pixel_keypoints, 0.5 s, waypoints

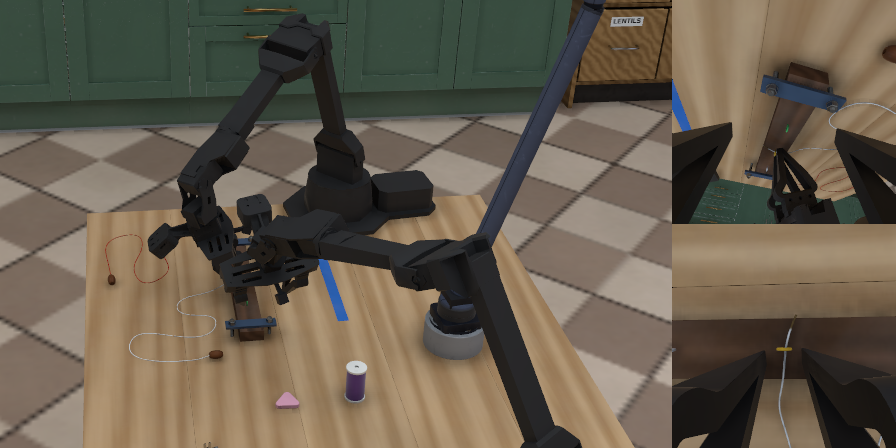R -176 91 1955, 27 78 56, 22 52 -82, 23. L -117 111 1797, -17 47 87, -93 22 -30, 66. Camera 1888, 5 -87 -49

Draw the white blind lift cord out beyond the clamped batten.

R392479500403556498406574500
